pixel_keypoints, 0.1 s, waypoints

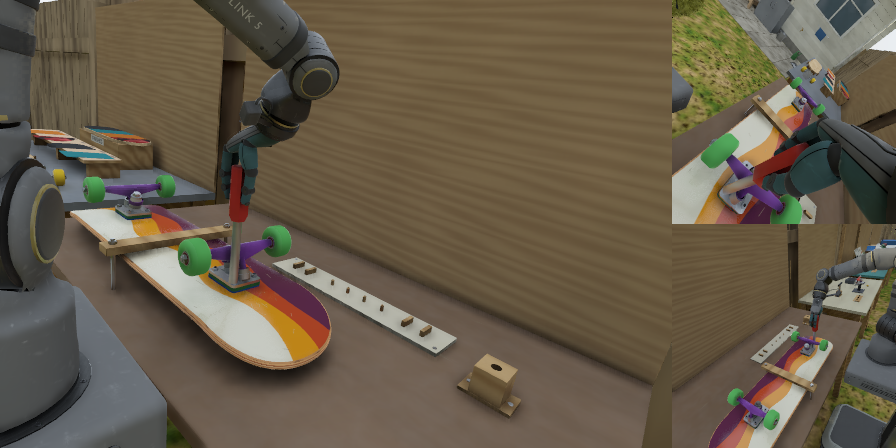R -146 -45 595, -14 95 28, -74 -28 61, 23, tips 13 24 106, 18 60 107, 3 59 108. Base. Camera 377, 14 -95 -28

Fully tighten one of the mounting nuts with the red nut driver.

R410327498410453506398446492t499512498i500495499m500494499 B500500500
